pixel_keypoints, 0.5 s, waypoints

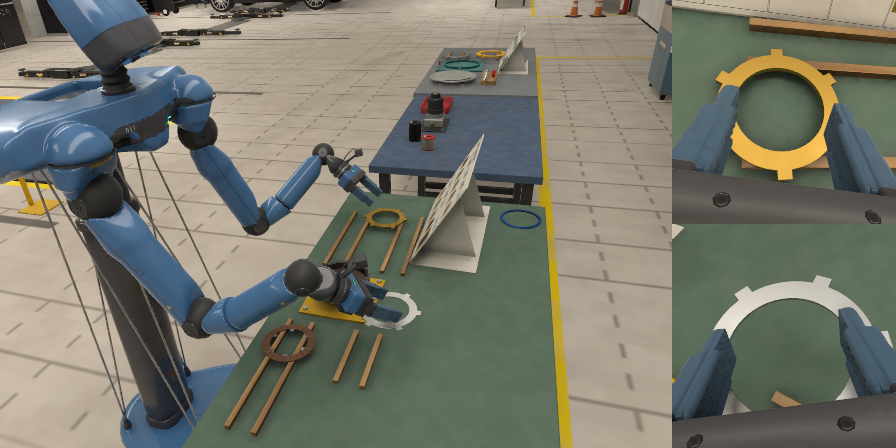R 118 181 1148, 84 32 45, 28 45 -85, 77. L 127 -92 1705, 76 65 -4, -43 47 -77, 64. Base. Camera 848, -6 -87 -49

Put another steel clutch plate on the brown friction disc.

R485563569509560581534590591 L509424500 B500500500
